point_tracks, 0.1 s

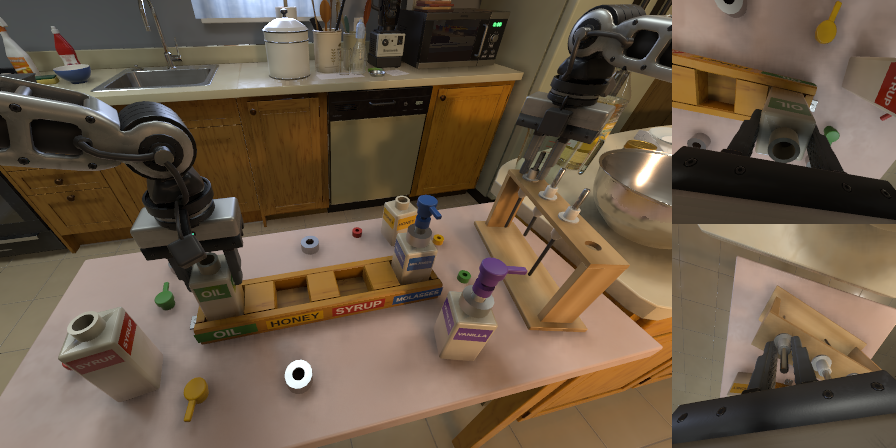R 366 -100 515, 0 77 64, 67 48 -57, 19. L -176 79 406, -1 77 64, -98 13 -17, 52. Base. Camera 424, 0 -77 -64
0: (568.9, 100.0, 0.438)
1: (522.7, 164.6, 0.526)
2: (545.5, 172.4, 0.504)
10: (185.9, 211.7, 0.329)
11: (187.5, 281.3, 0.400)
12: (239.4, 273.1, 0.412)
base: (0.000, 0.000, 0.000)

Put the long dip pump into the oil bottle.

0: (569.7, 98.7, 0.437)
1: (525.2, 164.4, 0.523)
2: (543.9, 170.7, 0.505)
10: (185.6, 211.1, 0.329)
11: (189.5, 280.6, 0.400)
12: (237.1, 273.1, 0.411)
